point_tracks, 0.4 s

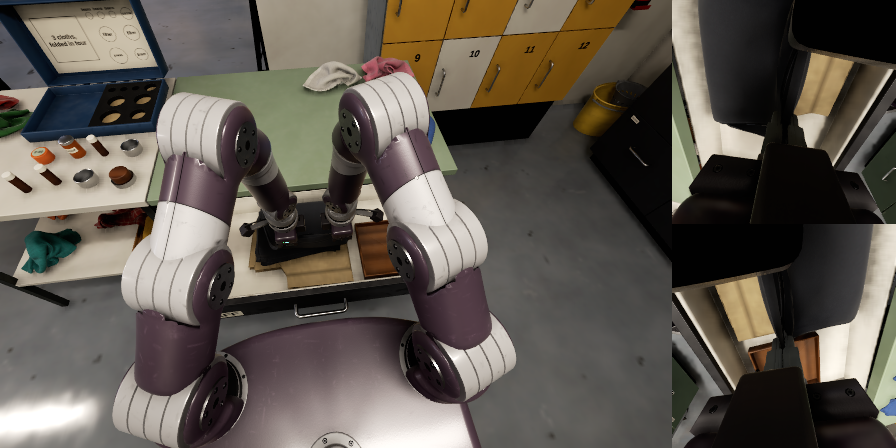R 8 27 828, -2 39 92, -14 -91 39, 5. L -124 41 819, -2 39 92, 14 91 -39, 10. Base. Head -8 58. Camera 864, 0 -53 -85
0: (339.1, 214.5, 0.718)
1: (338.4, 237.0, 0.823)
2: (337.1, 228.5, 0.833)
10: (283.3, 220.2, 0.709)
11: (289.9, 243.2, 0.814)
12: (289.0, 232.9, 0.825)
base: (0.000, 0.000, 0.000)
head: (-0.141, 1.011)

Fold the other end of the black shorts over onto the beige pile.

0: (339.9, 224.7, 0.722)
1: (338.9, 244.8, 0.829)
2: (337.6, 236.5, 0.838)
10: (284.7, 231.1, 0.713)
11: (290.9, 250.6, 0.820)
12: (290.1, 241.5, 0.829)
